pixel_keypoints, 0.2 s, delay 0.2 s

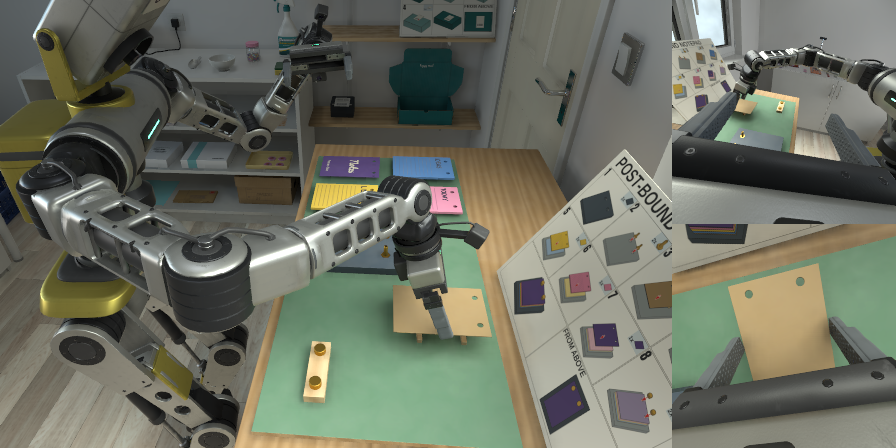R 168 128 769, 36 77 52, -8 58 -81, 104. L -35 -291 950, 5 64 -77, -99 10 2, 110. Base. Camera 615, -2 -81 -58

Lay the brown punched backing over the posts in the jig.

R549479569569532555571597573 L480246500 B500500500
